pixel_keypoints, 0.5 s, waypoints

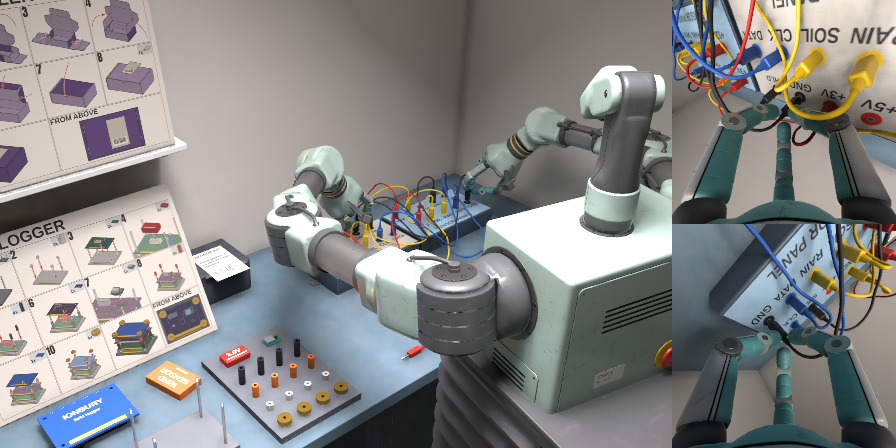R 328 -92 1840, -56 52 65, -68 -74 1, 13, tips 0 -13 144, 13 7 145, -14 8 145. L 42 -17 1704, 31 40 86, -30 90 -31, 14, tips 0 14 147, 13 -8 147, -14 -8 147. Base. Camera 910, 0 -87 -49

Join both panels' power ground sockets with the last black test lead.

R668399500637447500630436500t500505502i495498502m506497502 L501461503517502504519489501t500495500i494503499m505502499
